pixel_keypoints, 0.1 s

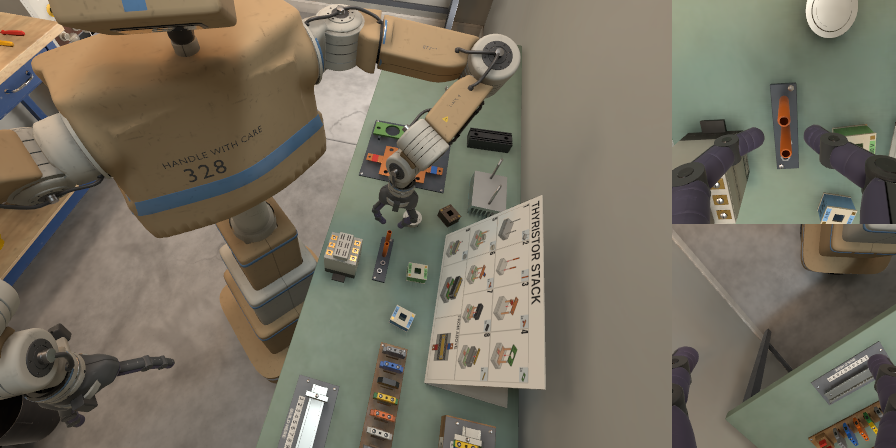R -345 270 573, 1 52 86, 82 -49 29, 126, tips 0 -74 146, 0 74 147. L 149 -5 934, 0 52 85, 96 24 -15, 30, tips 0 23 146, 0 -23 147. Base. Camera 918, -1 -52 -86

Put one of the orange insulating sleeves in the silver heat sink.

R242731500242790500331706500 L560460509565503507544495508t500500500i500500500 B500500500
